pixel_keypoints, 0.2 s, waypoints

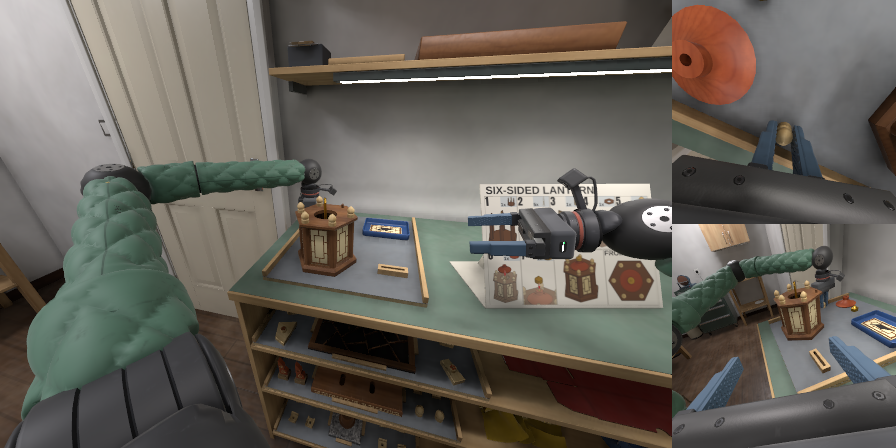R 268 17 429, -86 5 50, 45 -38 81, 110. L -93 4 877, 0 90 43, 3 43 -90, 19. Base. Camera 419, 0 -90 -43

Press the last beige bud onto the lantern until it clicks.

L474445481475492492476489473 B500500500
